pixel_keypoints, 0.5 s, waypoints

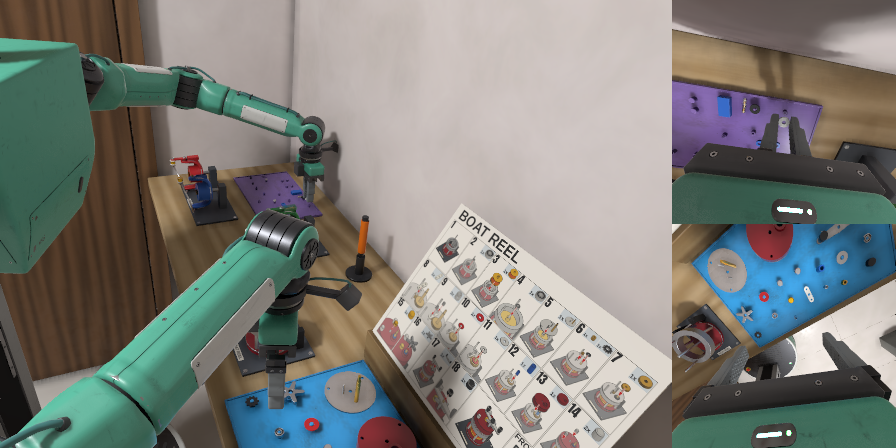R -83 203 706, -8 86 50, 6 51 -86, 110. L -84 -85 1506, -8 86 51, 41 49 -77, 16. Base. Camera 1536, 8 -86 -50

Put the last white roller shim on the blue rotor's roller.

R443612499443663500439765500 L412363442413424448410420441 B500500500
